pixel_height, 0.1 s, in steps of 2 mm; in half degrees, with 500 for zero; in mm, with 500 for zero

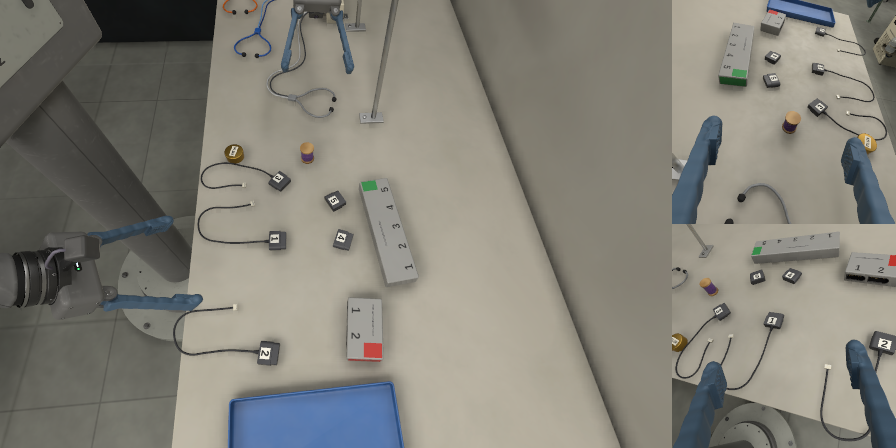R -224 536 207, 62 68 39, 45 10 -89, 124. L -16 539 663, 3 57 -82, -100 -5 -7, 124. Camera 1499, 4 89 46, 100 -4 0

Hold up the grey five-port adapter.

L317066479500500500464
